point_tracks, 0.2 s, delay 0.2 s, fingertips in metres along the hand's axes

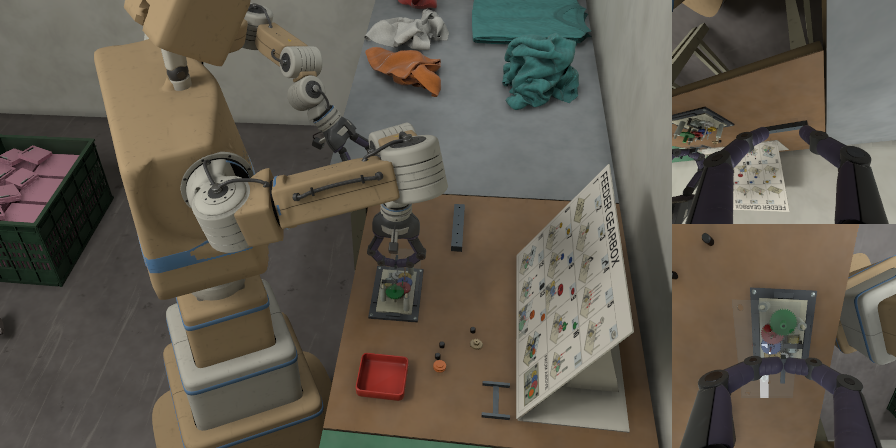R 122 87 1577, 4 74 67, -99 -8 15, 0, tips 0 -9 129, 0 7 130. L 83 -117 1764, 63 72 27, 43 -62 65, 35, tips 0 26 146, 0 -25 147. Base. Camera 1196, -7 -75 -66
0: (395.1, 221.9, 1.497)
1: (399.5, 265.9, 1.575)
2: (389.7, 265.1, 1.578)
3 thumb: (0.000, -0.009, 0.129)
4 index: (0.000, 0.007, 0.130)
10: (338.3, 132.0, 1.732)
11: (376.2, 164.8, 1.782)
12: (366.7, 178.7, 1.747)
13 thumb: (0.000, 0.026, 0.146)
14 index: (0.000, -0.025, 0.147)
base: (0.000, 0.000, 0.000)

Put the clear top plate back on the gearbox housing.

0: (387.1, 225.7, 1.509)
1: (391.1, 269.3, 1.587)
2: (381.4, 268.4, 1.590)
3 thumb: (0.000, 0.005, 0.120)
4 index: (0.000, -0.015, 0.114)
10: (338.6, 131.9, 1.731)
11: (376.4, 164.7, 1.782)
12: (366.9, 178.5, 1.746)
